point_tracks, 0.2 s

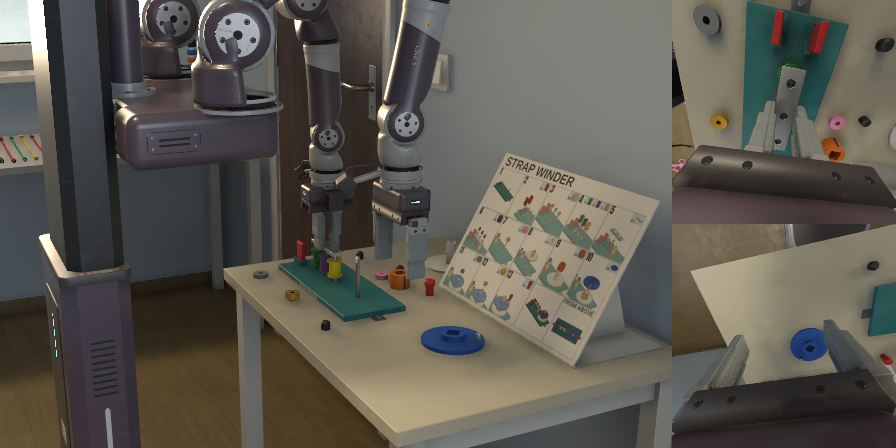R 99 58 1429, 0 96 28, -42 -26 87, 94. L -19 37 1858, -1 95 30, 91 -12 40, 23. Base. Camera 629, 0 -96 -28
0: (399.3, 186.0, 1.395)
1: (415.8, 271.0, 1.379)
2: (381.0, 249.8, 1.478)
10: (326.0, 184.4, 1.822)
11: (335.4, 239.8, 1.866)
12: (316.1, 242.5, 1.849)
base: (0.000, 0.000, 0.000)

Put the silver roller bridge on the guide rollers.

0: (399.2, 186.0, 1.395)
1: (415.7, 270.9, 1.379)
2: (380.9, 249.8, 1.478)
10: (325.9, 186.7, 1.824)
11: (333.1, 242.3, 1.866)
12: (318.4, 244.4, 1.852)
